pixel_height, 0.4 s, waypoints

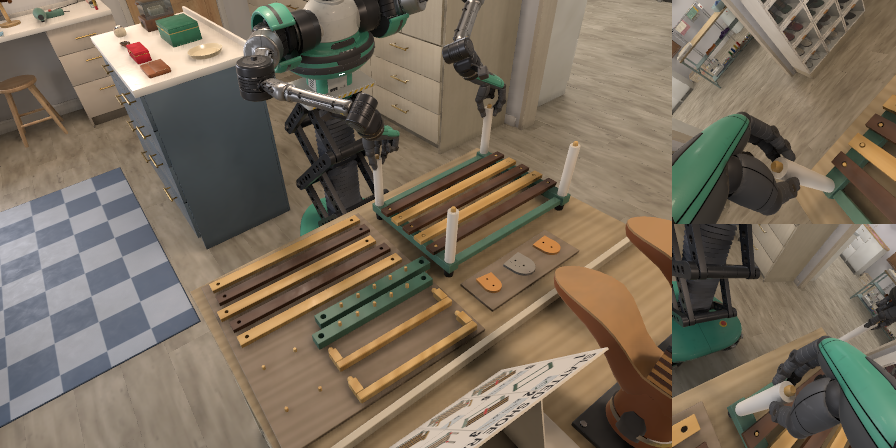R 35 650 999, -2 100 0, 44 1 90, 16, tips 14 31 123, 23 62 125, 6 62 124, -10 40 63, -21 39 57. L 375 651 1211, 0 100 1, -96 0 -28, 15, tips 15 -31 123, 23 -61 124, 6 -62 123, -9 -40 62, -21 -39 56. Base. Camera 839, -7 65 76, 99 11 0

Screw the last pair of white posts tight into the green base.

R377161188500592499485t504523492i498490497m499489496r500500495l500500497 L488111187499591502485t501478493i498510497m500509497r499499495l500500497 B500500500
